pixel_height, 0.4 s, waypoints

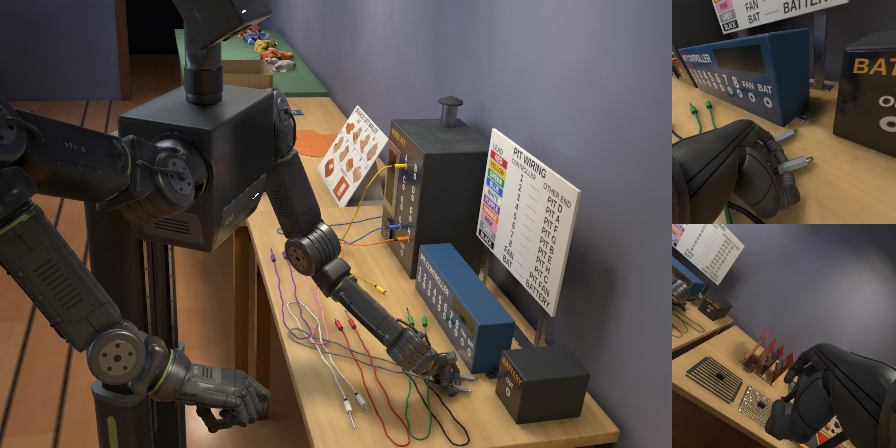R -88 649 761, 34 94 5, 93 -34 13, 13, tips 14 22 91, 14 58 91, 6 37 62, -9 34 56, -18 33 50. L 323 995 1306, 50 85 -17, -32 -1 -95, 3, tips 15 -26 90, 16 -48 92, 5 -36 57, -8 -34 51, -18 -34 46. Base. Camera 994, 2 42 91, 100 -5 0

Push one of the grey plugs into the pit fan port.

R242423345500500500501t500500500i500499500m500500500r500500500l500500499 L453375026495503501497t501491497i501508496m500499496r499498497l500500497 B500500500
